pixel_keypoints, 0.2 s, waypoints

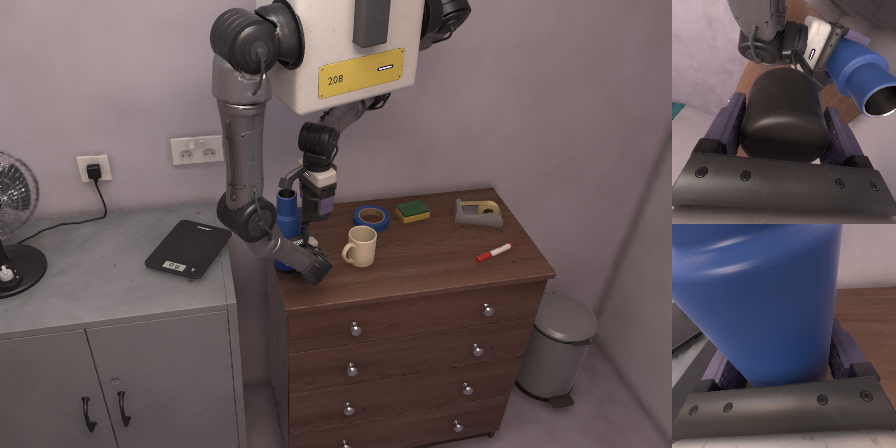R -137 34 1789, -47 -44 76, 88 -26 40, 74. L -49 -58 1593, -4 79 61, -56 -52 64, 71. Base. Camera 1227, 4 -79 -61

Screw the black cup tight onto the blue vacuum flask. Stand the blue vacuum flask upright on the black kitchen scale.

R469548499436524501463511499 L466383511458433509475457513 B500500500
